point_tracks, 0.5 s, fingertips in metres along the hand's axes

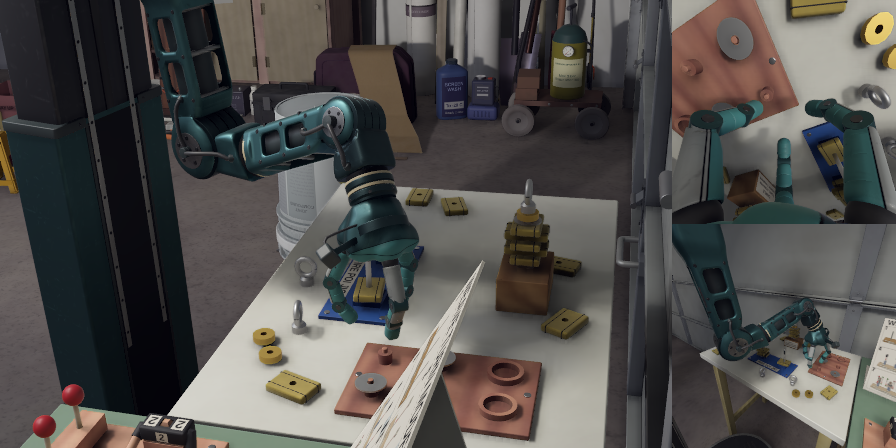R 56 113 1159, 5 91 42, -33 -38 86, 57, tips 0 -37 153, 32 19 153, -31 18 152. Base. Camera 647, -5 -91 -42
0: (376.0, 227.0, 1.108)
1: (391.1, 327.1, 1.126)
2: (368.4, 298.7, 1.192)
3 thumb: (0.000, -0.037, 0.153)
4 index: (0.032, 0.019, 0.153)
5 middle: (-0.031, 0.018, 0.152)
base: (0.000, 0.000, 0.000)

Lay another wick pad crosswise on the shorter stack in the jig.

0: (294.1, 265.1, 1.051)
1: (298.0, 371.9, 1.066)
2: (304.1, 336.9, 1.136)
4 index: (0.032, 0.018, 0.153)
